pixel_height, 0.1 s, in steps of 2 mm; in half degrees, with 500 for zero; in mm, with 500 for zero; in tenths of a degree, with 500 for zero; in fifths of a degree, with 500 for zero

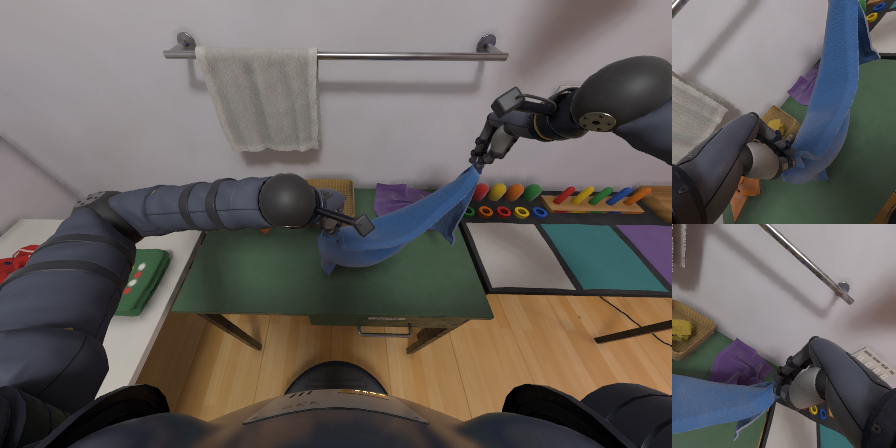R 299 287 398, -4 99 14, 6 -14 99, 0, tips 14 35 124, 22 50 126, 5 48 126, -13 47 122, -28 49 109. L -8 406 304, 1 100 4, -38 4 -92, 0, tips 17 -38 125, 23 -53 127, 5 -52 127, -13 -47 122, -28 -49 109. Base. Head 0 52. Camera 1457, 0 79 62, 100 0 0

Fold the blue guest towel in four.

R489165583496498499500t505535483i496479489m500489494r500501500l500500500 L329221537499514500500t502461480i496523489m499514492r500500500l500500500 E501500
